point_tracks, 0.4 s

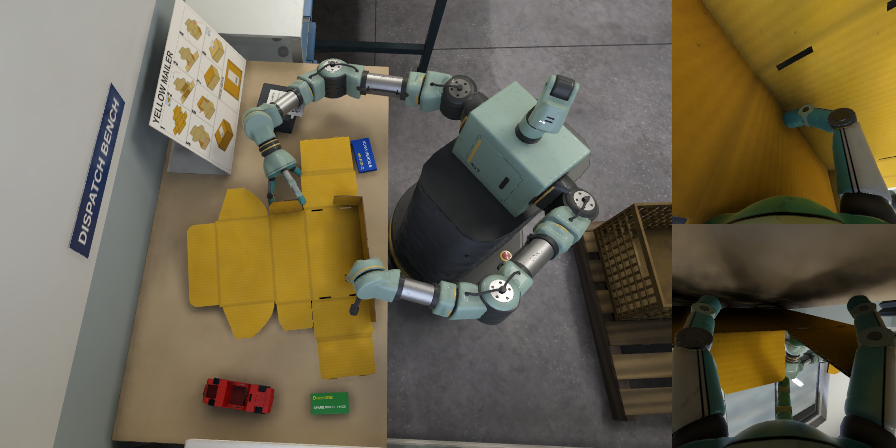R -107 -64 1320, 45 88 11, 86 -40 -33, 142, tips 0 -82 147, 71 41 147, -71 41 147. L 84 138 1280, 4 7 100, -99 12 3, 5, tips 0 7 133, 15 -8 129, 3 -7 131. Base. Camera 1278, 1 -35 -94
0: (276.6, 161.5, 1.307)
1: (273.1, 211.8, 1.347)
2: (321.2, 187.8, 1.293)
3: (0.000, -0.082, 0.147)
4: (0.071, 0.041, 0.147)
5: (-0.071, 0.041, 0.147)
10: (367.2, 275.8, 1.161)
11: (361.2, 274.3, 1.281)
12: (370.4, 273.2, 1.280)
13: (0.000, 0.007, 0.133)
14: (0.015, -0.008, 0.129)
15: (0.003, -0.007, 0.131)
base: (0.000, 0.000, 0.000)

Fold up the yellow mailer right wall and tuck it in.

0: (275.9, 166.9, 1.289)
1: (277.5, 217.3, 1.335)
2: (322.2, 190.4, 1.267)
4: (0.070, 0.041, 0.146)
5: (-0.072, 0.041, 0.146)
10: (364.8, 265.7, 1.182)
11: (360.3, 274.1, 1.298)
12: (369.2, 272.9, 1.297)
13: (0.000, -0.007, 0.121)
14: (0.007, -0.004, 0.123)
15: (0.013, 0.008, 0.116)
